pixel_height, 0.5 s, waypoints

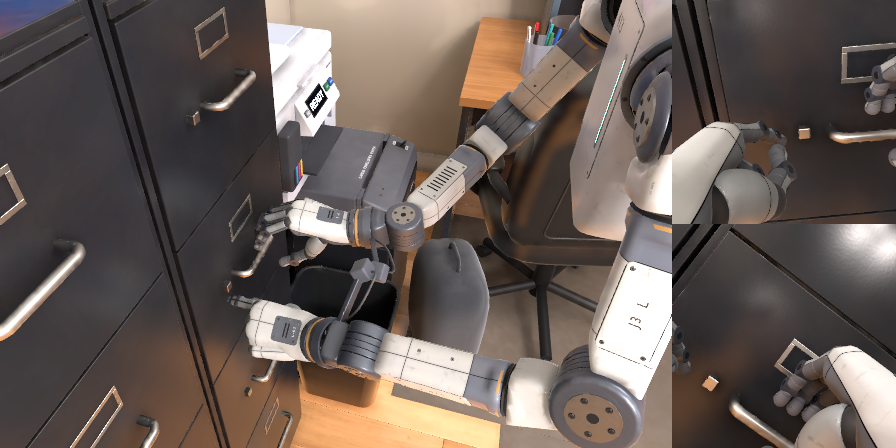R -106 603 646, -69 72 10, -71 -70 12, 36, tips 15 22 124, 21 72 125, 4 72 125, -12 73 122, -27 75 109. L -108 649 540, -24 75 61, 94 33 -4, 0, tips 33 -78 95, 29 -110 121, 5 -41 64, -10 -38 59, -22 -37 54. Camera 762, 0 64 76, 100 1 0

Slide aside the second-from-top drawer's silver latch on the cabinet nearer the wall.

R262254137500500500486t500508500i500490501m500491500r500490500l500491500 L259316111500501500500t500499499i500500500m500500501r501500500l500500501
